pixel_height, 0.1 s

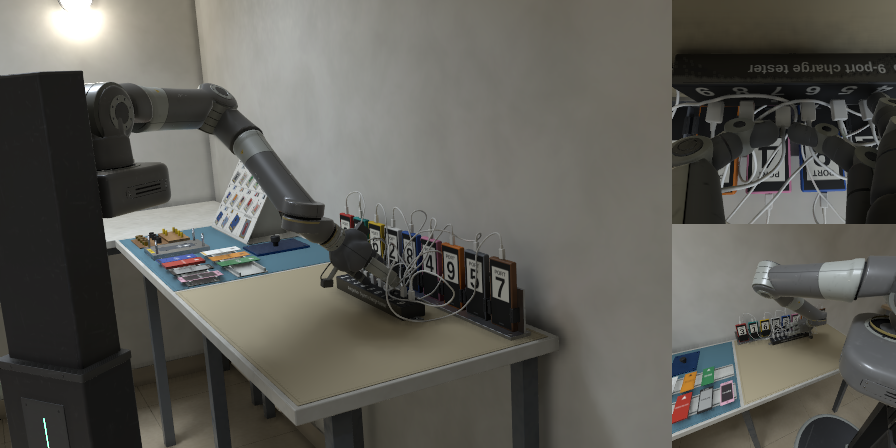R 91 468 1648, 66 66 36, -43 -6 90, 8, tips 0 -17 159, 30 94 177, 0 14 162, -30 93 177. Base. Camera 537, -1 19 98, 100 7 0

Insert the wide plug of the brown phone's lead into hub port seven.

R389278070500500500492t500507496i500500500m500488494r500500500 B500500500
